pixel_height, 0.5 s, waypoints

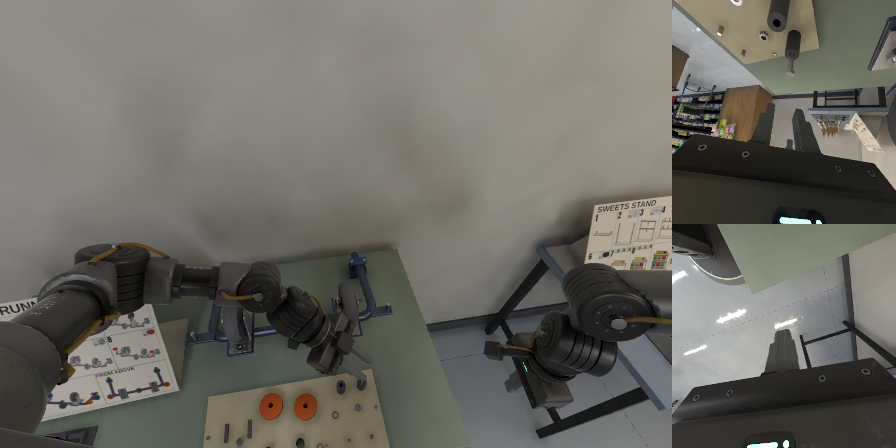R 343 649 180, 0 100 0, -2 0 100, 0. L 57 684 227, 69 68 -27, 40 -5 92, 26. Base. Camera 816, 0 73 69, 100 0 0

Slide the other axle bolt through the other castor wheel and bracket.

R513385168500499501500 L363370118495496503500 B500500500
